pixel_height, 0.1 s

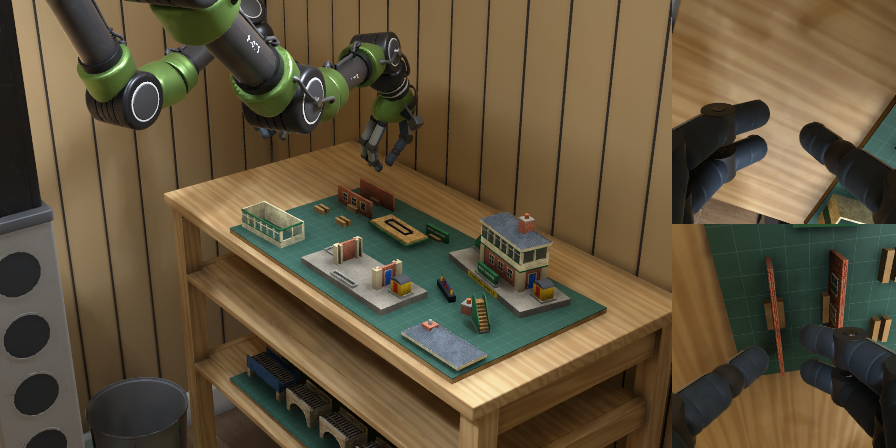R 79 754 1835, -18 98 9, -80 -9 -59, 18, tips 0 -18 145, 12 17 147, -12 17 147. L -131 739 1954, 0 100 0, 83 0 -56, 18, tips 0 18 145, 12 -17 147, -12 -17 147. Base. Camera 862, -1 44 90, 100 1 0

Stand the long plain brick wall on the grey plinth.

R382171082500500500501t500499500i500500500m500500500 L275142097500500500499t500499500i500500500m500500500 B500500500
